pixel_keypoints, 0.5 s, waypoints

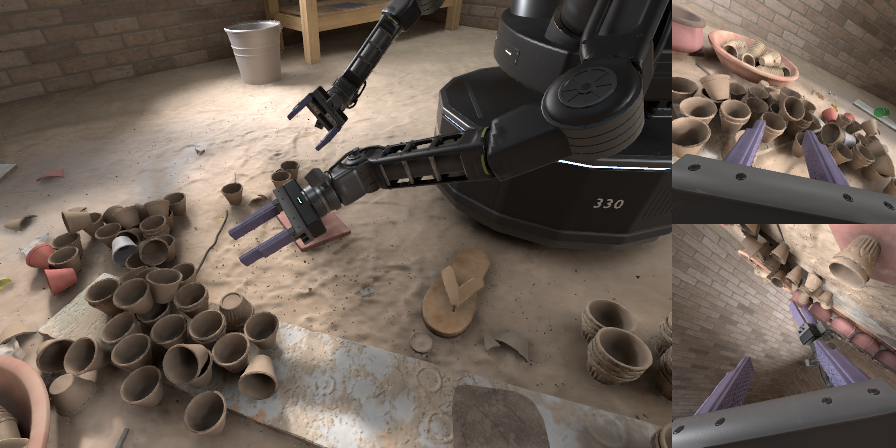R -68 -224 820, -35 61 -71, 67 70 27, 85. L -168 38 621, -85 52 -5, -46 -71 53, 52. Camera 554, -5 -78 -63

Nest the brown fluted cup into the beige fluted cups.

R489330500455332500485383500 L464504503401537502419588484
